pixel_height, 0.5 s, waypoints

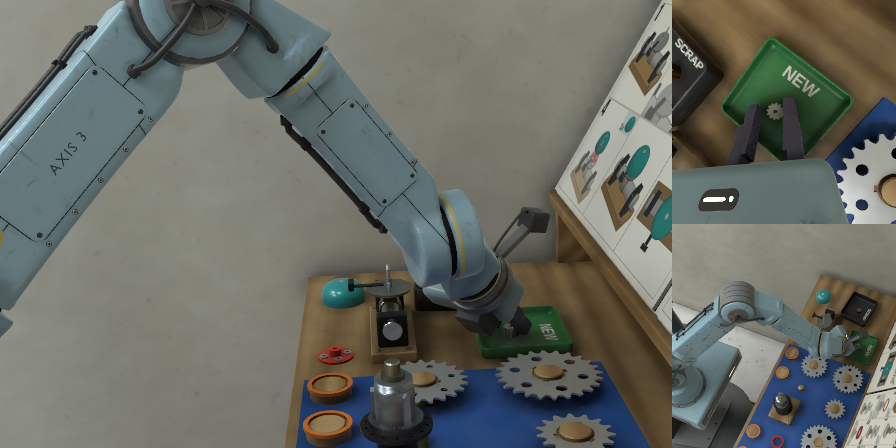R 170 420 941, 47 72 51, 73 0 -69, 26. Camera 440, -2 29 96, 100 8 0

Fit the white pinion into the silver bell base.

R516324017500499500474
